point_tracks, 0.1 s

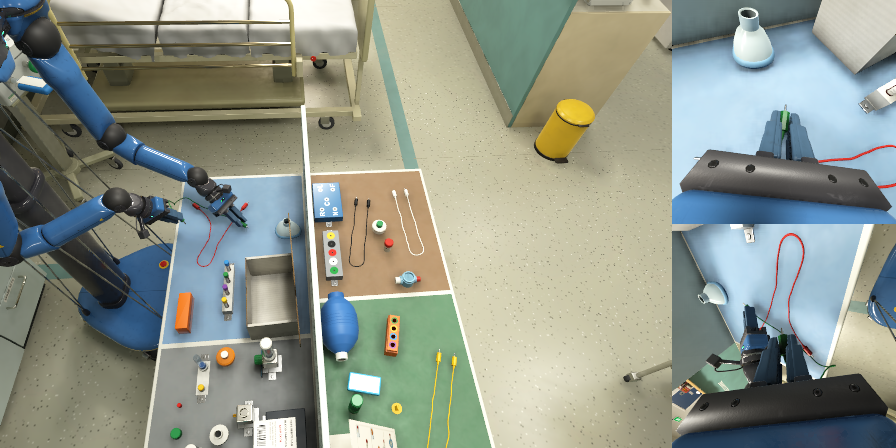R -542 -21 1415, 46 22 86, -84 43 34, 13. L -355 -9 1554, 63 70 34, -53 70 -48, 13. Base. Camera 1338, 4 -55 -83
0: (145.9, 208.0, 1.312)
1: (179.3, 214.7, 1.409)
2: (172.6, 218.9, 1.420)
10: (216.8, 197.4, 1.513)
11: (237.2, 223.7, 1.546)
12: (242.8, 217.6, 1.562)
base: (0.000, 0.000, 0.000)

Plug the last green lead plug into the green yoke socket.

0: (145.1, 203.2, 1.309)
1: (176.8, 209.6, 1.412)
2: (172.5, 211.9, 1.419)
10: (214.8, 186.3, 1.492)
11: (235.9, 212.2, 1.533)
12: (239.7, 208.3, 1.541)
